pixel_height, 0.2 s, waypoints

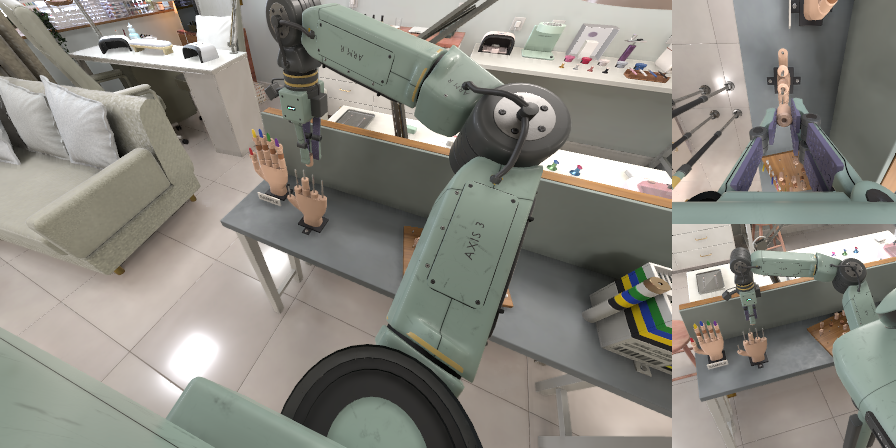R -64 320 499, 0 100 -1, 45 1 89, 16. Base. Camera 565, 0 75 66, 100 0 0

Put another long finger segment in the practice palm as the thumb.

R286142260501498500491
